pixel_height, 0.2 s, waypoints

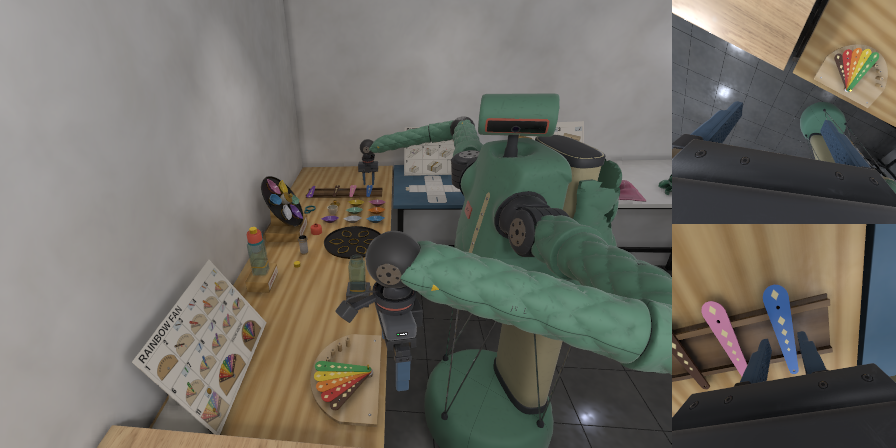R 127 872 2092, 0 100 0, 99 0 -14, 38. L 66 551 509, 0 100 0, -9 0 100, 110. Base. Camera 934, -3 47 88, 100 7 0

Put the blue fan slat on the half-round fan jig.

R368183053 L393355383500500500500 B500500500
